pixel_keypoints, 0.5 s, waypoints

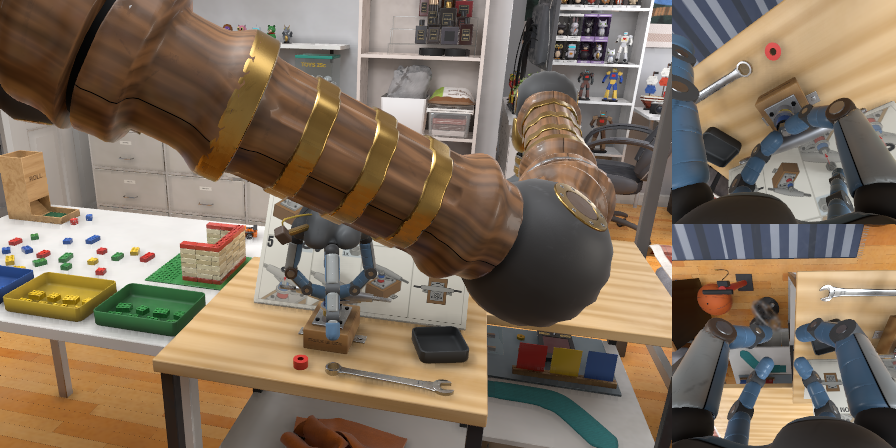R 277 101 866, -2 94 34, -51 -30 81, 50, tips 0 -35 179, 35 0 178, 0 35 178, -35 0 178. L -9 126 993, -1 94 34, -100 0 -3, 11, tips 0 15 162, 134 0 168, 1 -15 162, -130 0 170. Base. Camera 543, 2 -94 -34

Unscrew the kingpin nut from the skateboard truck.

R691486500700613498663584502t500500500i500500500m500500500r500500500 L495510500490610494496604508t500497498i488500506m496504498r501500500
